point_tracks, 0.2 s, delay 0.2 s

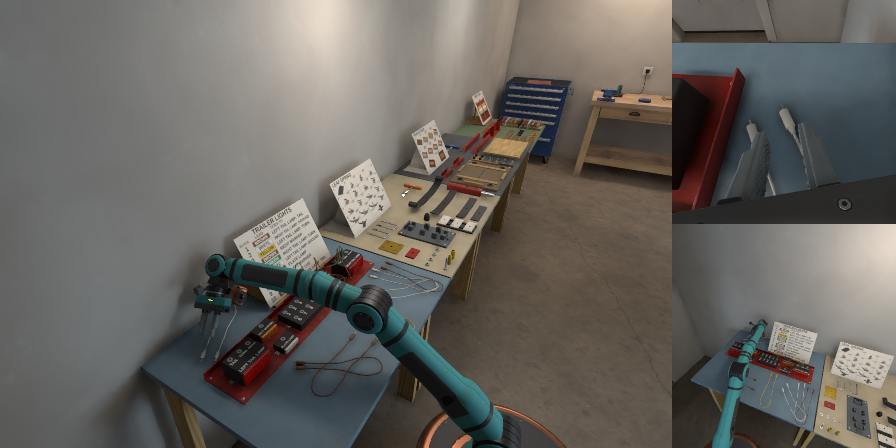R -437 366 1326, -15 96 -23, -97 -10 21, 28. Base. Camera 1859, -1 -87 -49
0: (213.6, 295.6, 1.354)
1: (212.2, 332.4, 1.321)
2: (199.4, 330.1, 1.331)
base: (0.000, 0.000, 0.000)

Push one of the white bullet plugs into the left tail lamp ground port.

0: (208.5, 314.1, 1.348)
1: (208.6, 351.3, 1.316)
2: (195.3, 349.6, 1.323)
